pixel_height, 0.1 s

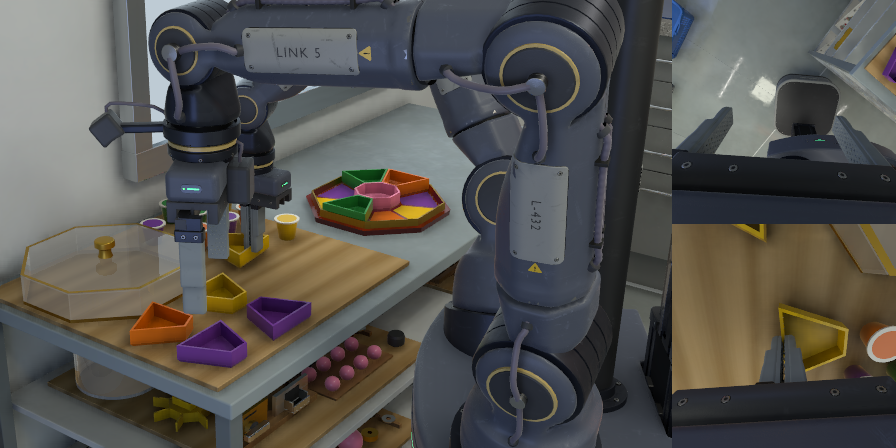R -116 665 1489, 0 100 0, -89 0 46, 2. L -116 441 916, 0 100 0, 7 0 100, 110. Base. Camera 705, 1 39 92, 100 -2 0

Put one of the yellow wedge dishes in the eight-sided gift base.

R260225065500501500498 L206271265500500500500 B500500500
